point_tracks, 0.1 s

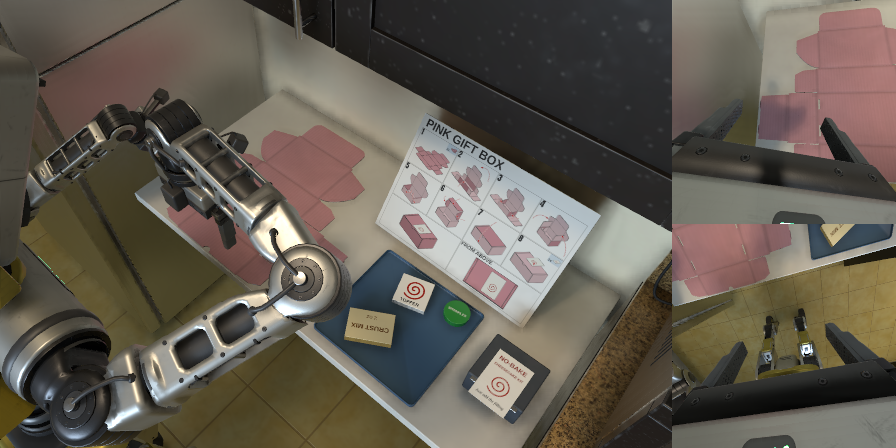R -216 -5 913, 0 60 80, 74 54 -40, 110. L -370 -202 1313, 34 1 94, 62 75 -23, 110. Base. Camera 1904, 0 -60 -80
0: (188.1, 170.9, 0.816)
1: (179.0, 199.4, 0.939)
2: (230.3, 241.5, 0.887)
10: (145.2, 129.4, 1.200)
11: (194.1, 157.6, 1.298)
12: (163.6, 118.3, 1.328)
base: (0.000, 0.000, 0.000)

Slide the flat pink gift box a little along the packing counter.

0: (188.1, 171.0, 0.816)
1: (178.9, 199.5, 0.939)
2: (230.2, 241.6, 0.887)
10: (146.0, 133.2, 1.203)
11: (194.5, 165.8, 1.293)
12: (161.2, 134.5, 1.338)
